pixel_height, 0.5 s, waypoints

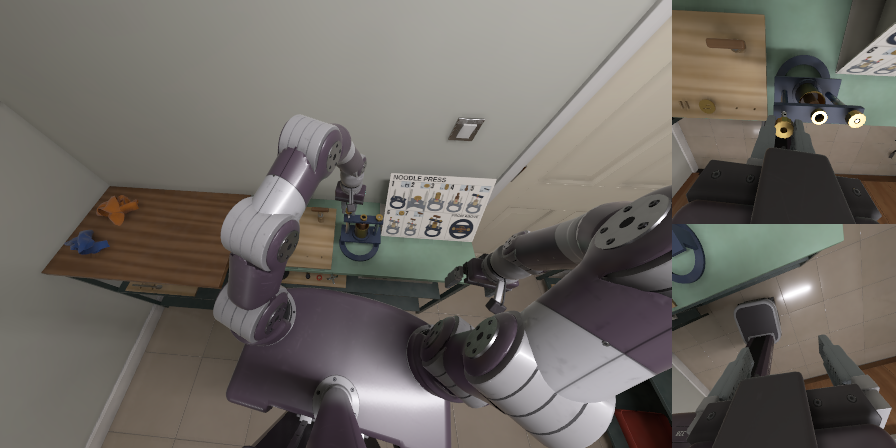R 357 605 171, 0 100 0, 97 0 -23, 94. L 48 675 473, 0 100 -1, 98 0 -22, 25. Camera 936, 0 85 52, 100 0 0

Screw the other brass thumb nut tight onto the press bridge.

R467285331 L348213236502500500490
